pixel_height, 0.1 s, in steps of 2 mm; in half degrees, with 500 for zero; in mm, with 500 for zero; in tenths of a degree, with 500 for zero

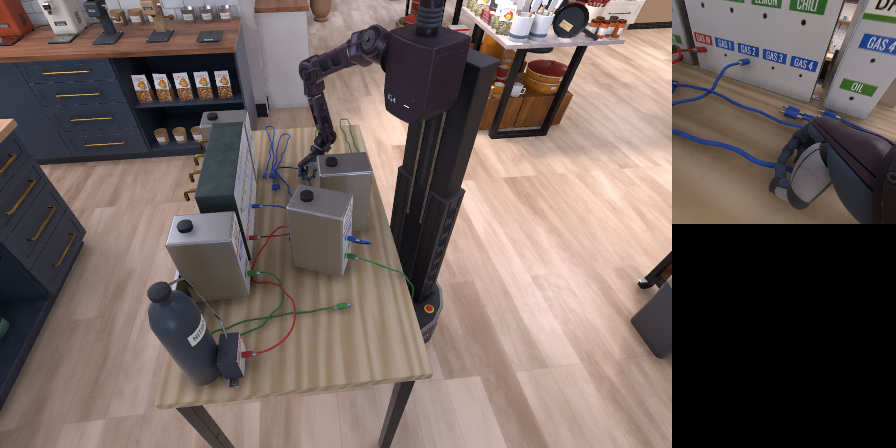R -124 957 1194, 6 87 -50, -99 -2 -14, 0, tips 15 28 90, 17 41 92, 6 37 56, -9 35 50, -18 34 46. Base. Camera 1830, 0 71 70, 100 0 0

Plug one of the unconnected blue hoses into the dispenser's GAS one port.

R305176436503503500500t500503499i501496497m500500500r500500500l500500500 B500500500
